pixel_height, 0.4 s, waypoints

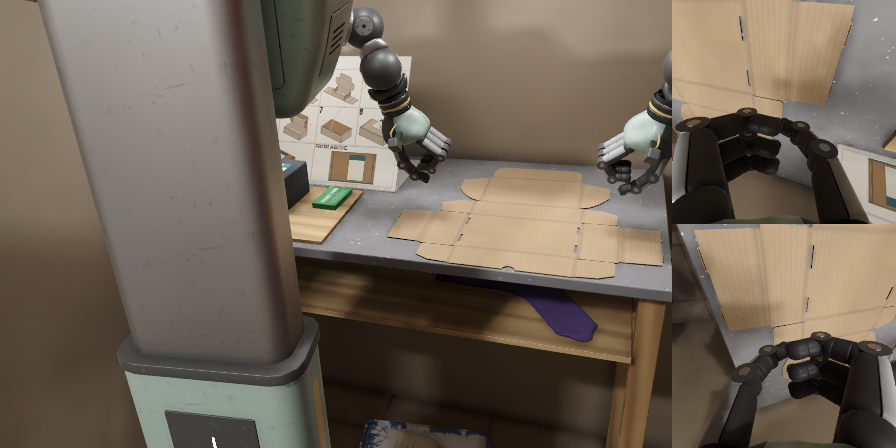R 468 503 1051, -22 94 25, -91 -29 31, 0, tips 0 0 145, 23 11 109, 0 11 108, -23 11 109. L 129 507 1191, 32 95 4, -88 28 39, 0, tips 0 0 144, 23 -11 108, 0 -12 108, -23 -11 108. Base. Camera 594, -4 45 89, 100 9 0

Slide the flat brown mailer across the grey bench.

R624189084500500500500i500500500m500501500r500500500 L423177079t500500500i500500500m500500500r500500500 B500500500
